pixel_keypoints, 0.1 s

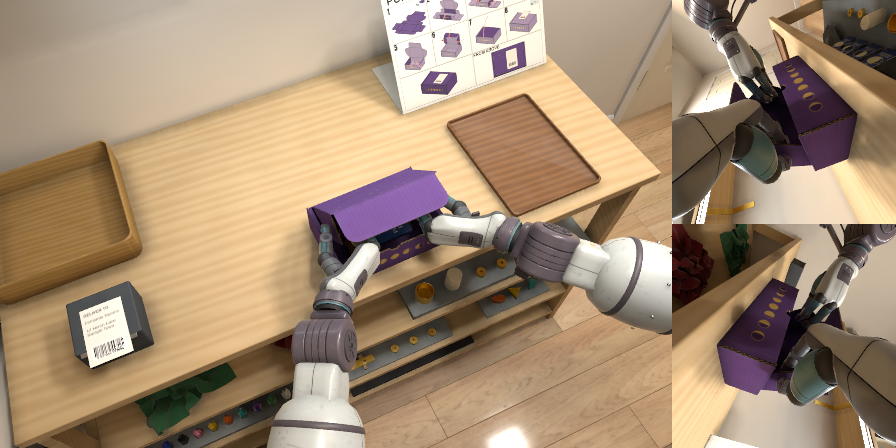R 177 -60 1097, -32 -68 66, -95 25 -20, 0, tips 22 51 151, 27 68 153, 6 69 153. L -8 9 1051, -44 -63 64, -88 45 -16, 0, tips 22 -50 150, 31 -67 153, 7 -69 153. Base. Camera 1808, -5 -54 -84

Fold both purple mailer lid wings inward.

R618517501594451501584454501t501514495i503486494m500498500 L525572503490510503499503504t505478491i498520491m500502499 B500500500
